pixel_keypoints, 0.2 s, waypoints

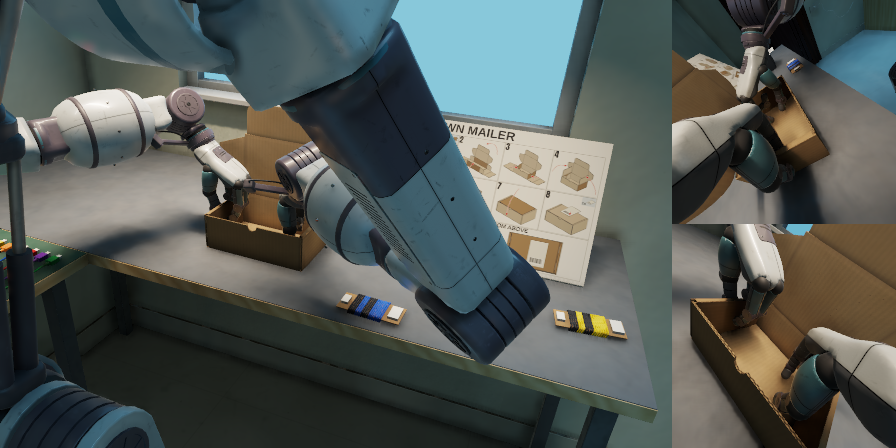R -99 37 1158, -8 86 50, -4 -50 87, 13, tips 22 36 152, 23 84 155, 9 55 93. L -243 -16 1202, -5 88 47, -94 -20 26, 0, tips 23 -41 152, 25 -65 151, 9 -57 76. Base. Camera 575, 5 -89 -44

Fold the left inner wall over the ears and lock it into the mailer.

R455463508454544504454527513t503487503i500500500m500500500 L388429516387502513395503513t500482494i501505498m500502503 B500500500
